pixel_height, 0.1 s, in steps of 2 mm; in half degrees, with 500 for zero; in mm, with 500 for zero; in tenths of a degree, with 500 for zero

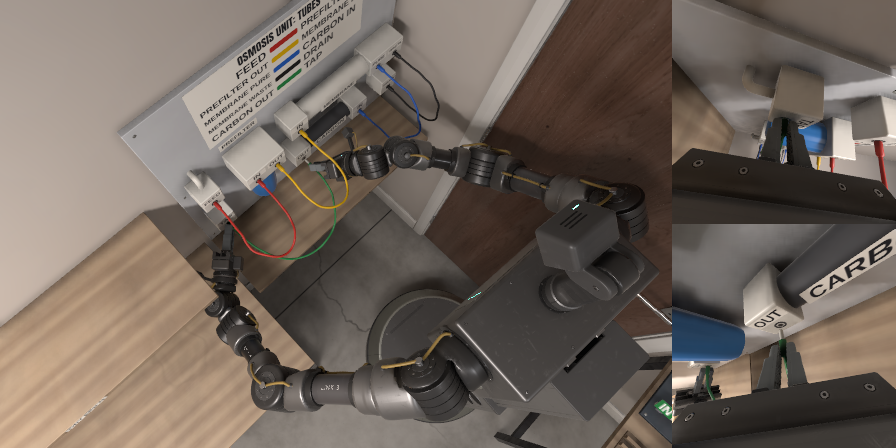R -52 1263 586, -75 62 23, 61 52 59, 9. L -291 1272 396, 4 -7 100, -6 -100 -7, 9. Base. Camera 2321, 1 95 31, 100 -1 0

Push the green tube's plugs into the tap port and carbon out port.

R314164529500499500491 L230228525500500500513
